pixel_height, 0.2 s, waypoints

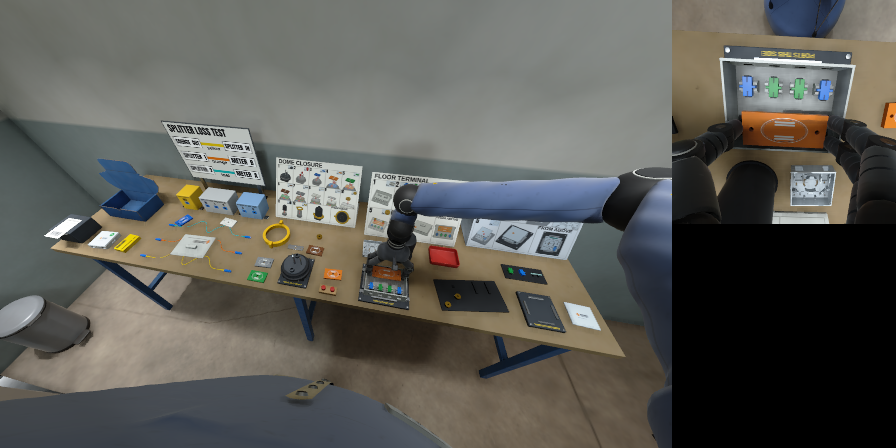R 199 782 457, 0 100 -2, -98 0 20, 109, tips 0 -66 177, 15 66 178, -15 66 178. Base. Camera 849, 0 74 67, 100 0 0

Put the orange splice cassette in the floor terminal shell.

R386271068500500500485t500504501i500497500m500496501
